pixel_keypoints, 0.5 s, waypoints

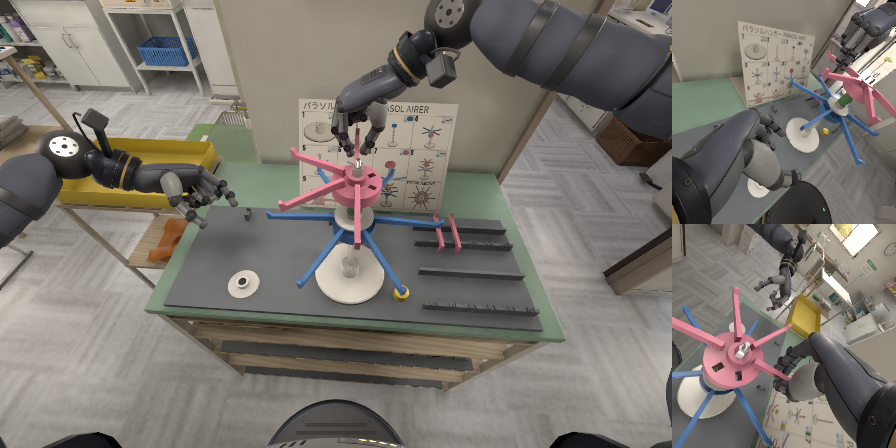R 37 -137 493, -3 63 78, -99 -12 6, 8, tips 15 34 125, 24 56 126, 6 58 125, -10 43 56, -22 42 51. L -219 -25 509, 67 73 11, -45 53 -72, 39, tips 15 -10 124, 15 -84 125, 7 -43 74, -10 -40 66, -22 -39 59. Base. Head 0 51. Camera 628, 0 -63 -78

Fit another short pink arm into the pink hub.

R550235436554356446525352450t500491500i500514500m500512500r500496507l501497507 L333405500367492496393466504t500499500i500500500m500499500r499500500l500500500 B500500500
